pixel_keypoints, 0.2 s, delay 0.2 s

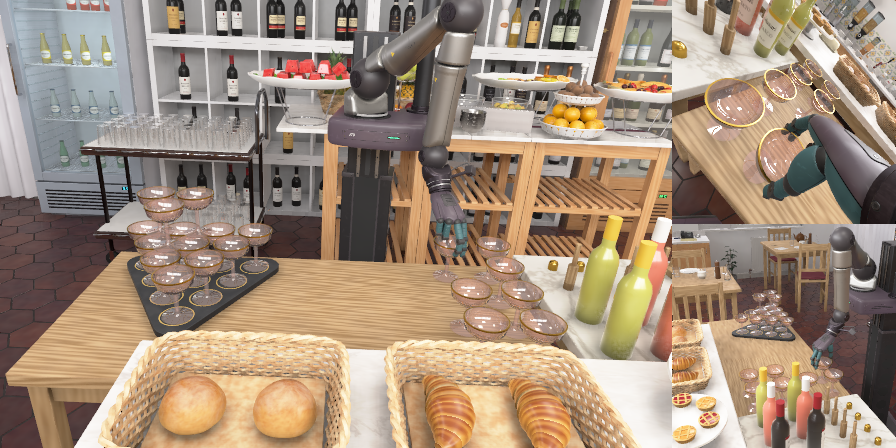R 297 53 1291, -4 92 39, 30 39 -87, 80, tips 15 -1 125, 24 97 126, 6 92 125, -10 40 62, -21 40 56. Base. Camera 639, 4 -92 -39

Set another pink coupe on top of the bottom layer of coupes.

R596449480585505477598525485t501517501i499490501m500488499r500500496l500501497
